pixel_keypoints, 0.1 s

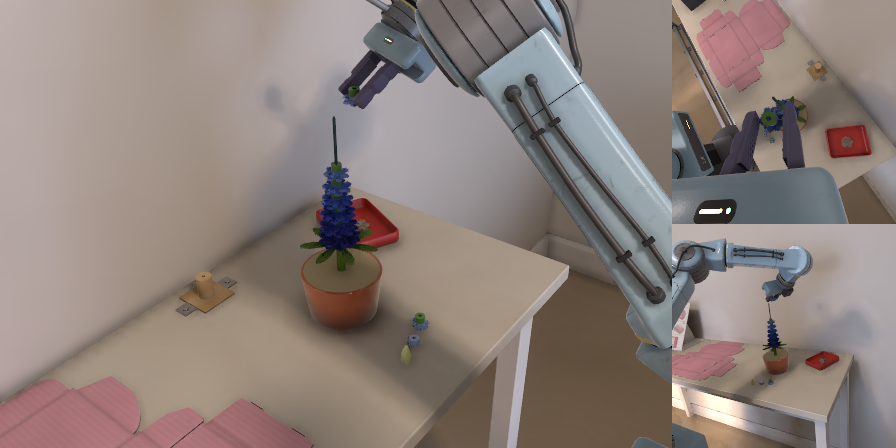R 19 -170 905, -67 74 8, -44 -47 77, 28. Camera 665, -4 -85 -53

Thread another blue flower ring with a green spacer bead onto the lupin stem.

R576189499520306501505289497
